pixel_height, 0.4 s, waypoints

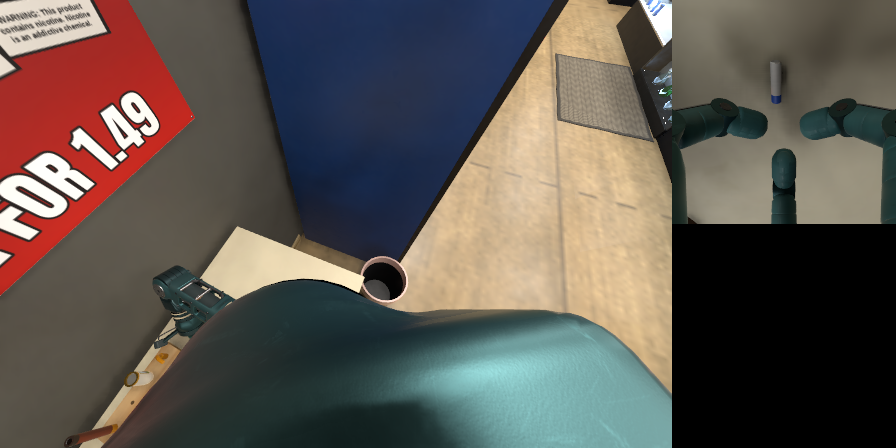R -391 816 108, -3 100 2, -22 -3 98, 27, tips 0 -22 137, 19 11 136, -18 11 137. Base. Camera 856, 0 87 50, 100 0 0

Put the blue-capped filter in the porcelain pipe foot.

R211326030497500496499t500500500i500500500m500500500 B500500500
